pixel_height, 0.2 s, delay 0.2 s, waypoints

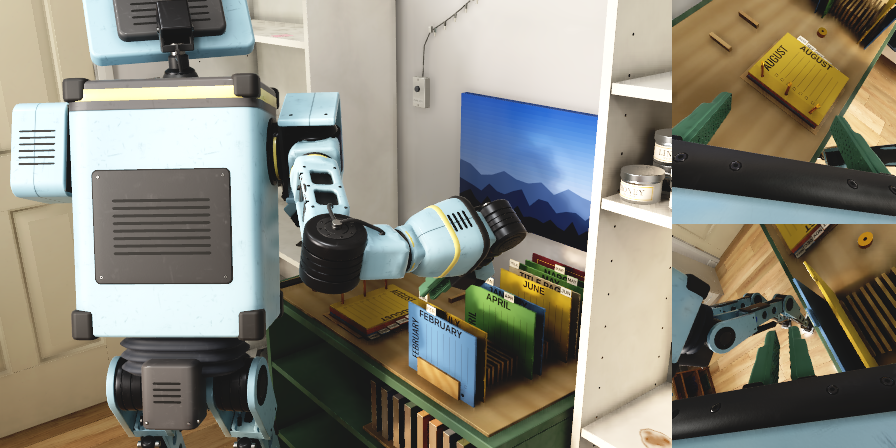R 152 597 1254, -51 75 43, 86 42 29, 12. L -34 640 1678, 63 70 -34, -48 -1 -88, 110. Base. Camera 817, -1 34 94, 100 4 0

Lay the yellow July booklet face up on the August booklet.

R453291221503488478500 L332233177501500501500 B500500500
